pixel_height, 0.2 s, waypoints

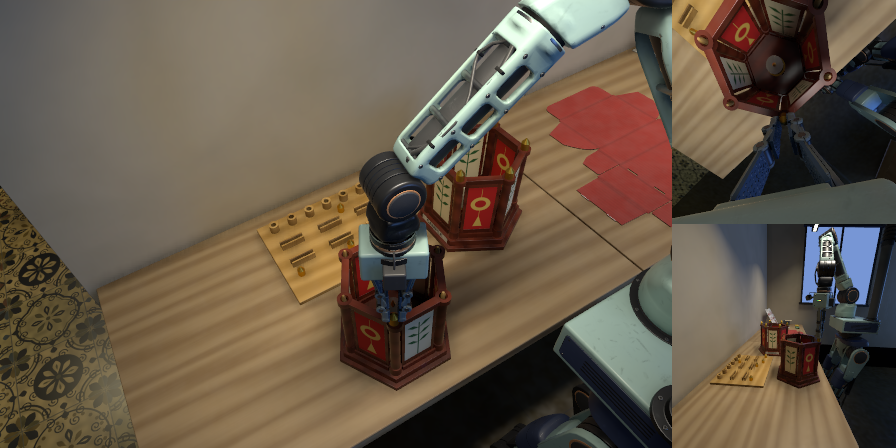R 24 730 450, -1 100 -1, 100 1 -3, 13. Base. Camera 984, -7 75 66, 100 10 0

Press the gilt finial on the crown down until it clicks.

R392308254500500499499
